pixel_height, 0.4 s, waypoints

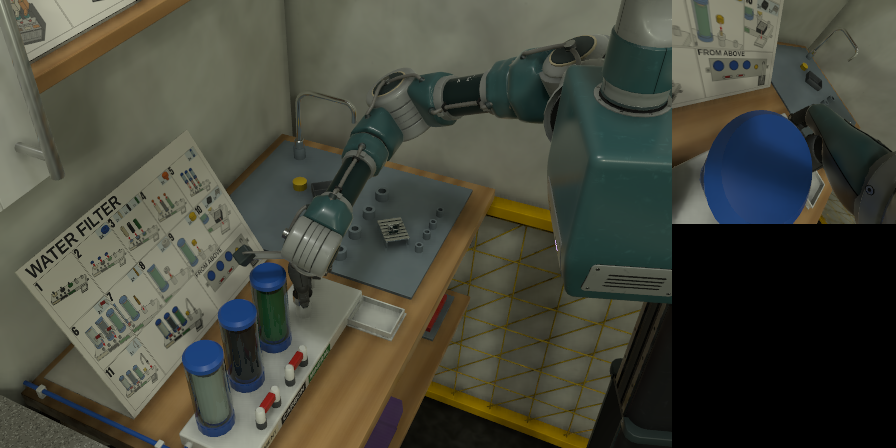R -72 880 879, -1 100 0, -8 0 100, 26, tips 14 25 124, 24 66 126, 6 65 125, -9 41 57, -21 40 52. Base. Camera 962, -1 64 77, 100 2 0

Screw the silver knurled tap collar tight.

R302292082499532499486t504518495i498489497m500494498r500500500l500502498 B500500500
